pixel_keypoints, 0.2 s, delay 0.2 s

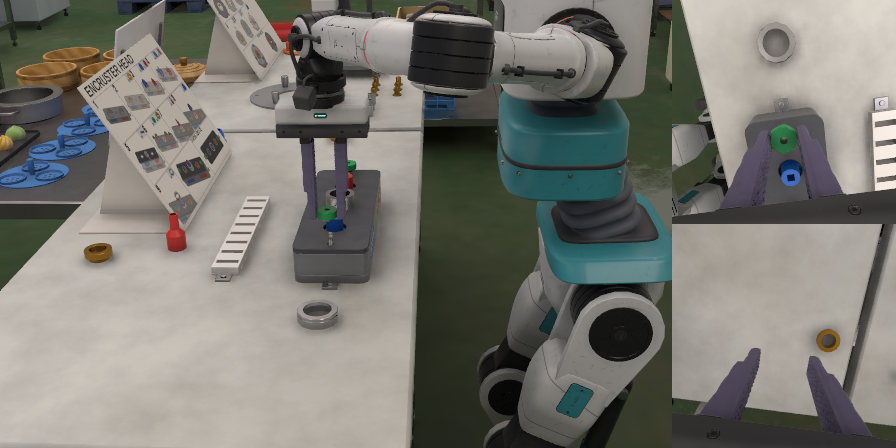R -11 -310 1835, 4 91 41, 10 -41 91, 55. L -13 -22 1315, 4 91 41, -99 -1 11, 30. Base. Camera 633, -4 -91 -41

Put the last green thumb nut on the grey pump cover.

R491188500492282500496269500 L490382517480494516506494517
